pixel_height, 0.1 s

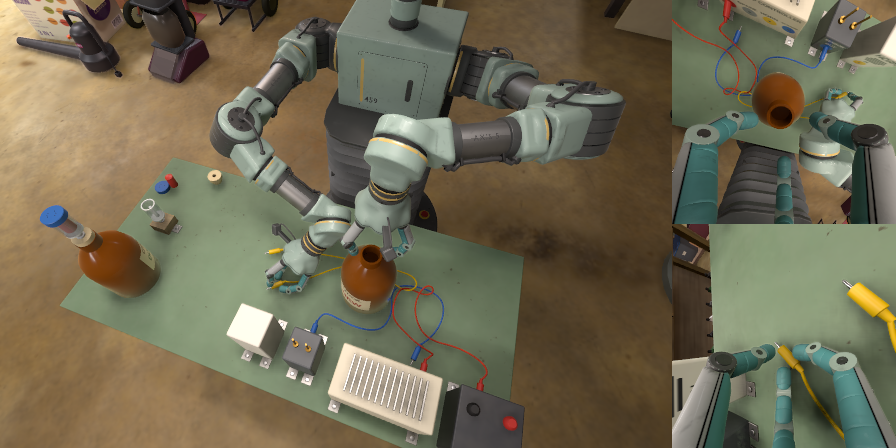R -171 828 315, -62 73 -29, 66 68 31, 24, tips 0 -20 147, 17 10 146, -17 10 146. L 53 576 300, -9 100 -5, -86 -10 -50, 66, tips 0 41 146, 36 -21 147, -36 -21 146. Base. Camera 850, -3 86 50, 100 3 0

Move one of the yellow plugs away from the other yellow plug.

R278282014500500500493t500505500i497498500m504498500 L372239274t500501500i500500500m500499500
